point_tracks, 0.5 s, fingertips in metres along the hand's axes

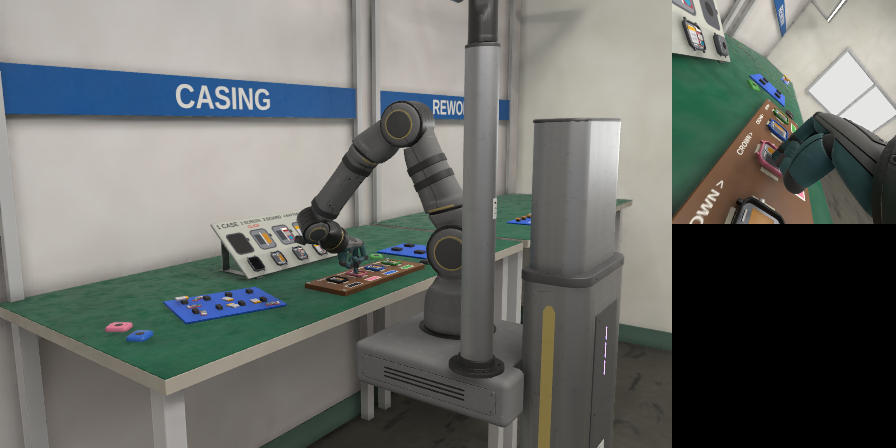R 51 114 1442, 21 87 44, 67 -45 58, 0, tips 18 37 68, 15 40 104, 5 37 63. Base. Camera 364, -2 -99 -15
0: (345.8, 226.8, 1.389)
1: (352.7, 270.8, 1.436)
2: (357.9, 266.8, 1.448)
3 thumb: (0.018, 0.037, 0.068)
4 index: (0.015, 0.040, 0.104)
5 middle: (0.005, 0.037, 0.063)
base: (0.000, 0.000, 0.000)

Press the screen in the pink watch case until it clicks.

0: (350.2, 219.2, 1.396)
1: (356.9, 263.2, 1.443)
2: (362.1, 259.3, 1.455)
3 thumb: (0.018, 0.038, 0.068)
4 index: (0.014, 0.042, 0.105)
5 middle: (0.006, 0.037, 0.063)
